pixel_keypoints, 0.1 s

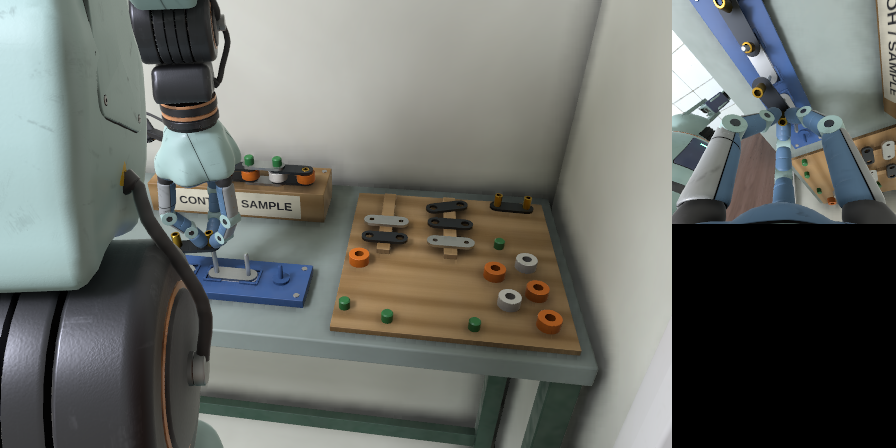R -154 12 691, 1 82 57, 92 -23 32, 4, tips 0 -12 147, 9 5 146, -8 4 146. Base. Camera 1326, -1 -82 -57

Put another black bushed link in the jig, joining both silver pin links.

R365384503368517503383513501t500517490i483488488m516486488 B500500500
